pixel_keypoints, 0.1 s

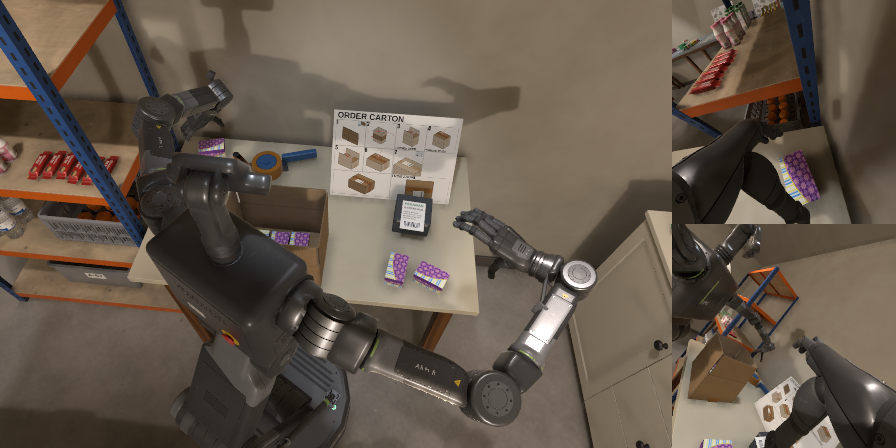R 311 60 1025, -57 6 82, -57 -75 -34, 96, tips 15 -36 106, 21 130 107, 4 131 108, -12 131 105, -30 124 85. L -476 -346 1607, 3 32 95, 97 -23 5, 96, tips 15 16 121, 21 -107 124, 4 -111 123, -13 -110 120, -28 -108 99. Base. Camera 2047, 0 -57 -82

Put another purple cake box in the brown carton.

R679536501644564500620509500t500500500i500501500m500500501l500501499 L358331508384353507353364507t500501500i500496498m500500500r500500500 B500500500
